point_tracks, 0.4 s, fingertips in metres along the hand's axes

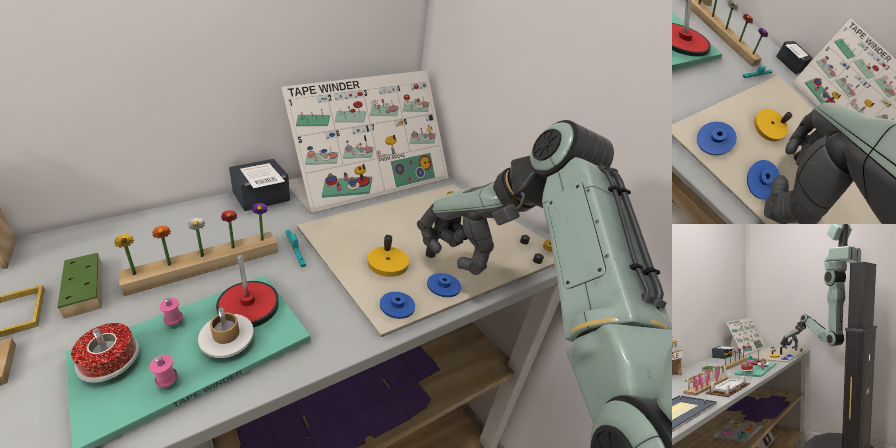R 198 62 675, -1 84 53, -60 -43 67, 21, tips 22 28 129, 23 85 130, 8 53 89, -13 48 80. Base. Camera 483, 0 -84 -54
0: (461.1, 198.2, 0.611)
1: (458.0, 264.7, 0.661)
2: (439.1, 253.0, 0.689)
3 thumb: (0.022, 0.028, 0.129)
4 index: (0.023, 0.085, 0.130)
5 middle: (0.008, 0.053, 0.089)
6 ring: (-0.013, 0.048, 0.080)
base: (0.000, 0.000, 0.000)

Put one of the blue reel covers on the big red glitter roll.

0: (459.6, 202.4, 0.615)
1: (457.0, 268.0, 0.666)
2: (438.3, 256.2, 0.693)
